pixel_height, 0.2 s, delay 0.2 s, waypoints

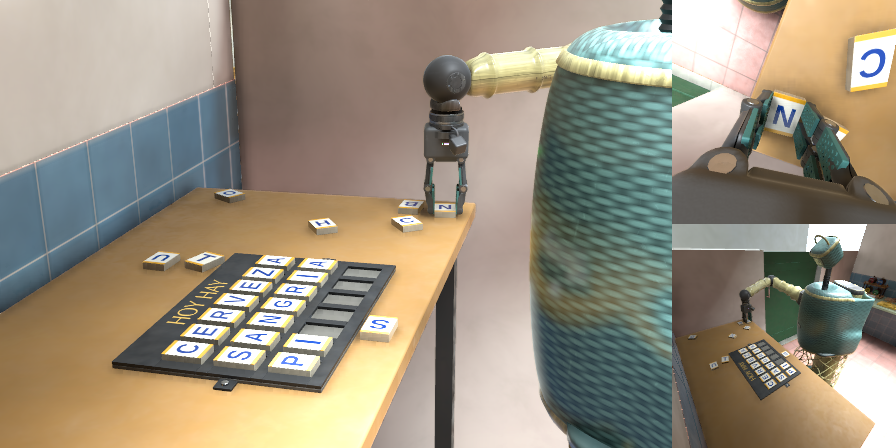R 194 489 1610, 0 100 0, -99 0 12, 39. Base. Camera 508, -1 31 95, 100 3 0

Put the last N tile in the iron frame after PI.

R444201019500500500494 B500500500
